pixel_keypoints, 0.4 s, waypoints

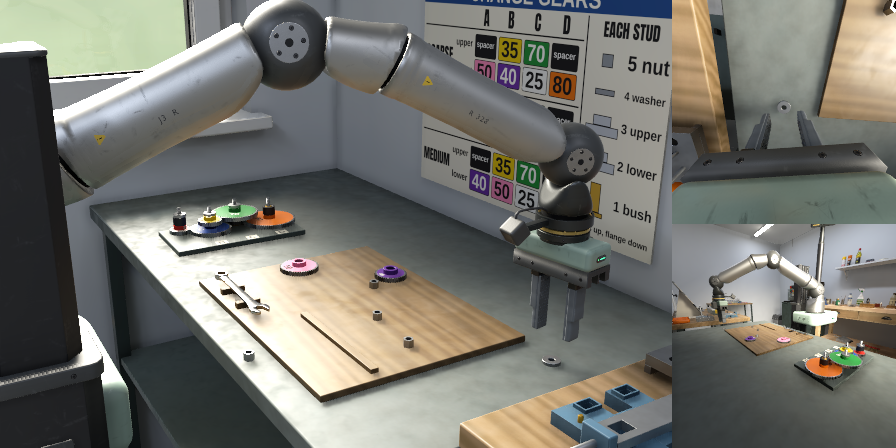R 281 129 1029, 1 95 32, -63 -24 74, 38. Base. Camera 506, -1 -95 -32

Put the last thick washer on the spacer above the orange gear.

R721563514732703513696680513
